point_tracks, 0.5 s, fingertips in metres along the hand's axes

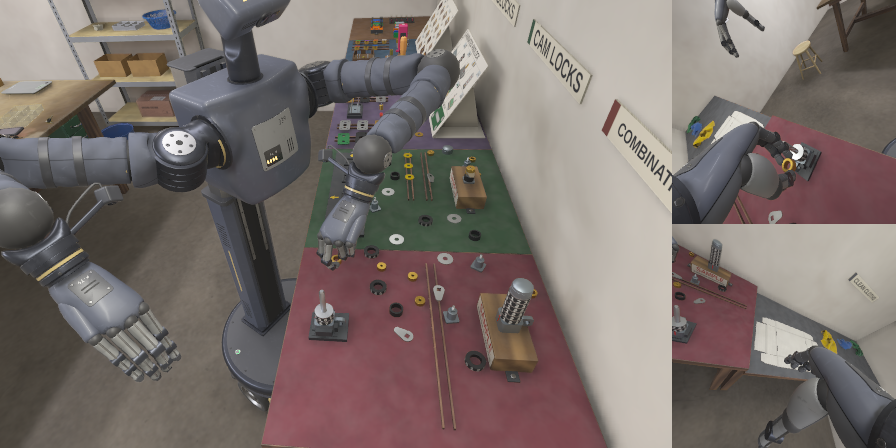R -276 164 563, 5 75 66, 85 32 -42, 96, tips 15 -12 123, 21 106 124, 4 106 125, -13 107 122, -28 104 102. L 3 67 813, 5 75 66, 61 -55 57, 14, tips 15 -34 124, 24 -63 125, 6 -62 125, -10 -43 56, -22 -42 51. Camera 753, -5 -75 -66
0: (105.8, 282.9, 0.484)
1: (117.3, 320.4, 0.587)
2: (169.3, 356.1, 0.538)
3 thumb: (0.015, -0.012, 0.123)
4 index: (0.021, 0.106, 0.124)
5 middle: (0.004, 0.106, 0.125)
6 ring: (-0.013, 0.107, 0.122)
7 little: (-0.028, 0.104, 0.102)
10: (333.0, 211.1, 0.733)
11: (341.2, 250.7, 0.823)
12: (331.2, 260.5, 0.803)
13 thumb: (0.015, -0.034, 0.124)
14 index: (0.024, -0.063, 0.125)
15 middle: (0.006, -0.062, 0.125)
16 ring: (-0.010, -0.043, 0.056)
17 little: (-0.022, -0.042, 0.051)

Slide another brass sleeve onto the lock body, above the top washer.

0: (105.6, 282.8, 0.484)
1: (117.3, 320.3, 0.587)
2: (169.3, 356.0, 0.538)
10: (313.9, 223.3, 0.680)
11: (322.7, 266.8, 0.765)
12: (316.1, 273.2, 0.753)
13 thumb: (0.017, -0.044, 0.121)
14 index: (0.023, -0.058, 0.124)
15 middle: (0.006, -0.058, 0.124)
17 little: (-0.022, -0.041, 0.051)
